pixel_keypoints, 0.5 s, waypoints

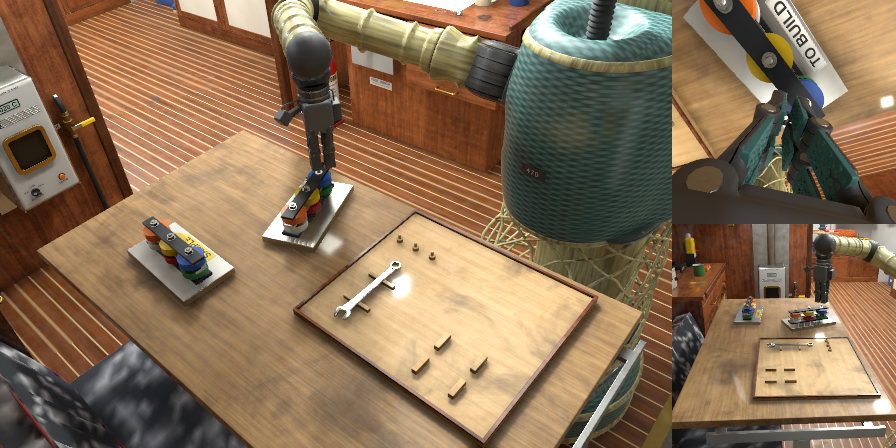R -29 -137 1226, 9 76 64, -20 -62 76, 8. Camera 1653, -9 -76 -64

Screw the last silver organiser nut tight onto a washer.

R473329520482405521478398517
